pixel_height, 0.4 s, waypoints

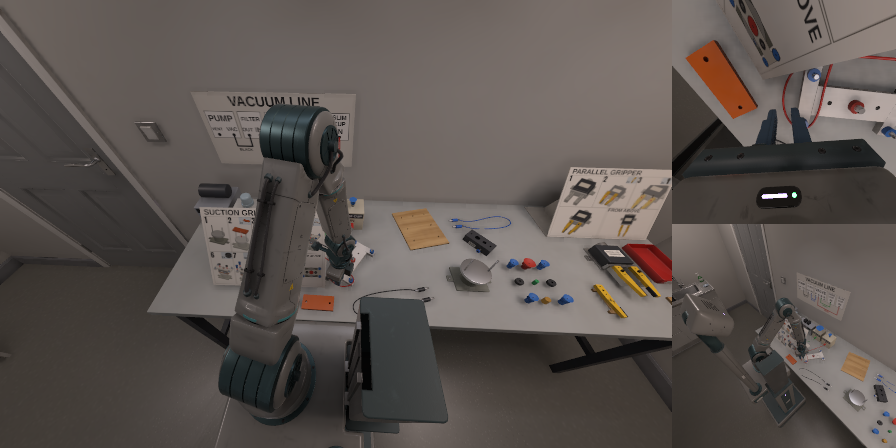R 12 733 386, 0 100 0, 41 0 91, 20. Base. Head -87 48. Camera 789, 0 75 66, 100 0 0

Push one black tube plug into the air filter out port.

R337281029499515501500 B500500500 E500500
